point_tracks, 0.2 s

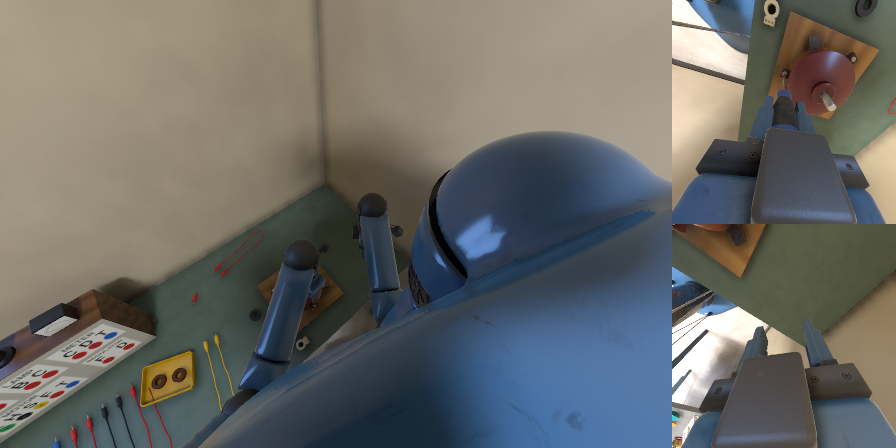R 96 79 855, 0 56 83, 4 -83 56, 52. L -77 197 757, 0 56 83, -74 -56 38, 30. Base. Camera 951, 0 -56 -83
0: (367.1, 227.0, 0.756)
1: (363.6, 256.0, 0.835)
2: (363.1, 237.3, 0.875)
10: (305.5, 272.6, 0.658)
11: (303.7, 283.1, 0.766)
12: (315.3, 294.0, 0.747)
base: (0.000, 0.000, 0.000)

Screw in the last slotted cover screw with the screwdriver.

10: (305.8, 273.6, 0.664)
11: (304.2, 286.0, 0.769)
12: (315.2, 292.7, 0.757)
